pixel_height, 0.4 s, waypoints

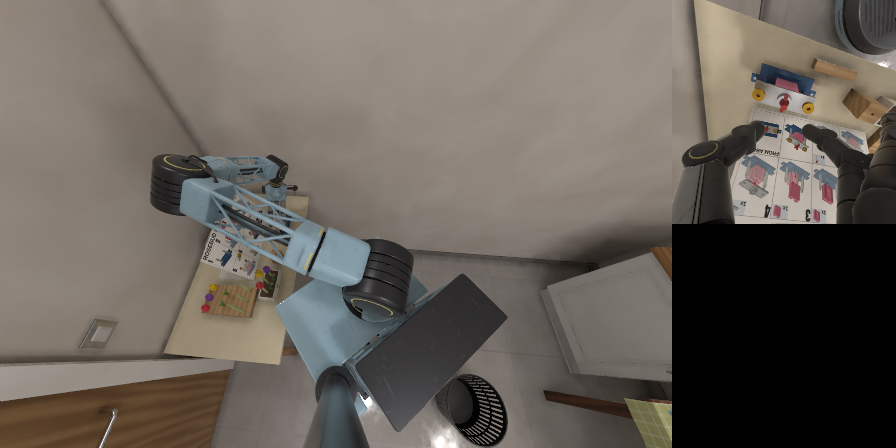R -312 970 675, -20 98 -3, 16 0 -99, 49, tips 0 -38 175, 30 122 159, 0 35 178, -30 122 159. Base. Camera 1185, 0 86 50, 100 0 0

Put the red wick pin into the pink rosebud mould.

R276198273499500500501t500499500i500501499m500500500r500503499
